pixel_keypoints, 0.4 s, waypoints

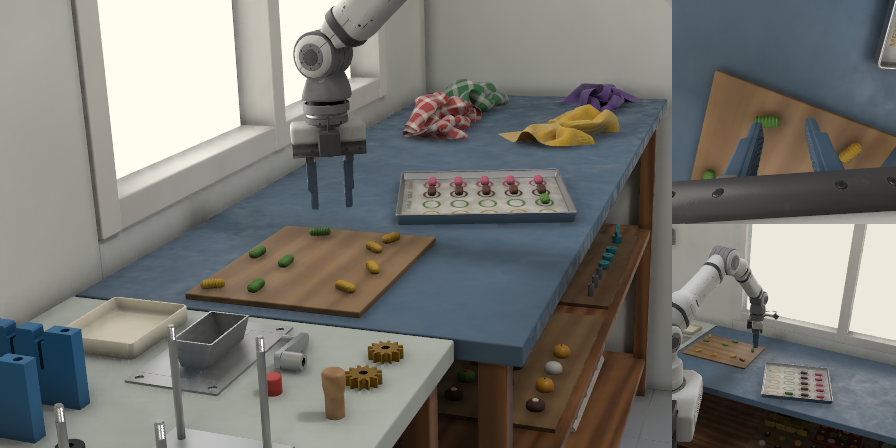R -7 -38 1614, 5 96 29, 100 -7 5, 41. Base. Camera 490, -5 -96 -29

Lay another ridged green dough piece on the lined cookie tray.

R477357497462473499501471495 B500500500
